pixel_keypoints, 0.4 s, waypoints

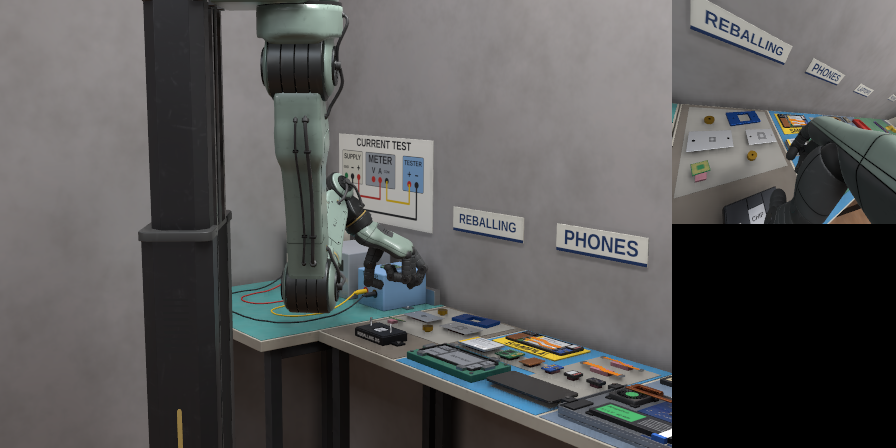R 132 145 2067, 6 96 28, 98 -1 -18, 31, tips 21 21 131, 22 91 133, 8 52 90, -13 48 80. Base. Camera 578, -1 -99 -16

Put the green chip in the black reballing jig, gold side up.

R555527510549600513567601512t500503499i500498499m500501500r500499500 B500500500
